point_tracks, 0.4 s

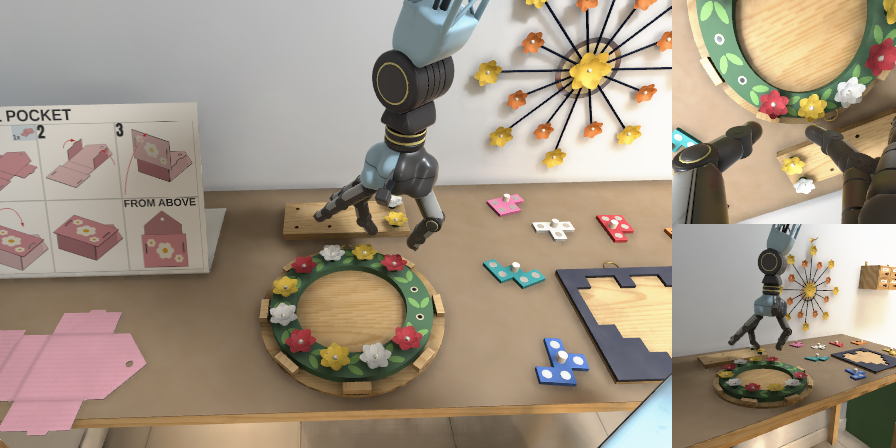R 98 13 775, -2 76 65, -90 -29 32, 53, tips 0 -39 176, 30 125 157, 0 37 178, -30 123 159. Camera 593, -1 -77 -64
0: (399.1, 173.0, 0.697)
1: (411.8, 236.9, 0.764)
2: (372.0, 224.5, 0.787)
3: (0.000, -0.039, 0.176)
4: (0.030, 0.125, 0.157)
5: (0.000, 0.037, 0.178)
6: (-0.030, 0.123, 0.159)

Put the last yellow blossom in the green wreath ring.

0: (404.2, 147.5, 0.768)
1: (415.3, 207.9, 0.835)
2: (378.6, 197.1, 0.858)
3: (0.000, -0.040, 0.175)
6: (-0.030, 0.125, 0.157)
